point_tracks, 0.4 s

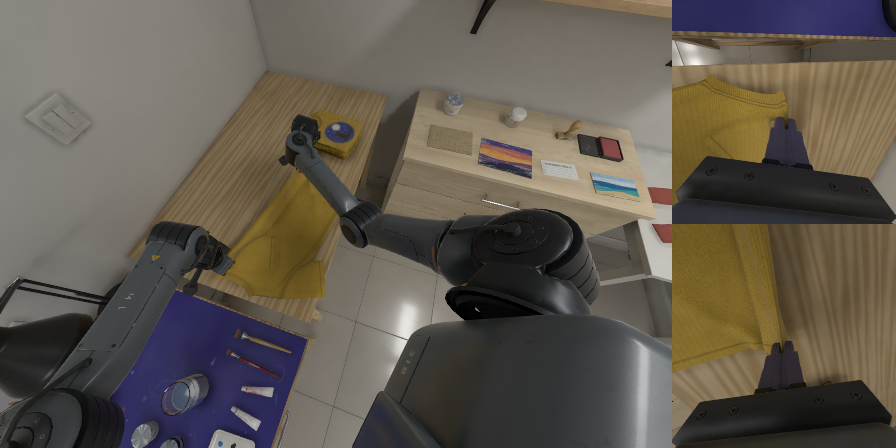R -137 -218 862, -21 31 93, -85 -53 -2, 5. L -353 124 700, -21 31 93, -84 -54 -1, 4. Base. Head -56 65. Camera 771, 0 -43 -90
0: (301.8, 146.8, 0.750)
1: (302.2, 168.1, 0.862)
2: (296.8, 164.7, 0.861)
10: (210.0, 256.3, 0.588)
11: (218.7, 260.7, 0.699)
12: (225.1, 264.8, 0.700)
base: (0.000, 0.000, 0.000)
head: (-0.975, 1.131)

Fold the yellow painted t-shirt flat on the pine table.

0: (297.2, 150.4, 0.781)
1: (298.0, 170.3, 0.893)
2: (292.9, 167.1, 0.892)
10: (208.5, 255.1, 0.619)
11: (217.3, 259.7, 0.730)
12: (222.7, 263.1, 0.731)
